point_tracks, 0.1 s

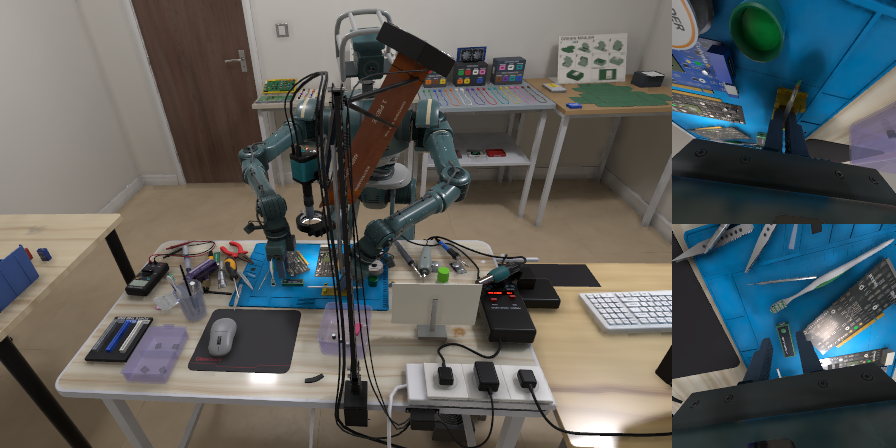R -152 132 1124, 7 84 54, 8 -54 84, 33. L 13 175 1100, -47 72 52, -8 54 -83, 5. Base. Camera 771, -6 -84 -54
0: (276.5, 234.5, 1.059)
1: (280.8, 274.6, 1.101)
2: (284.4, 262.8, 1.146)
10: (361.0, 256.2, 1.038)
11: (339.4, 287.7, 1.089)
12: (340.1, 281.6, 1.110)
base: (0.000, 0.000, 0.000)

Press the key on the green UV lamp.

0: (275.9, 239.9, 1.057)
1: (280.2, 280.0, 1.099)
2: (283.9, 267.9, 1.143)
10: (360.9, 256.4, 1.038)
11: (339.2, 289.7, 1.084)
12: (340.2, 280.3, 1.117)
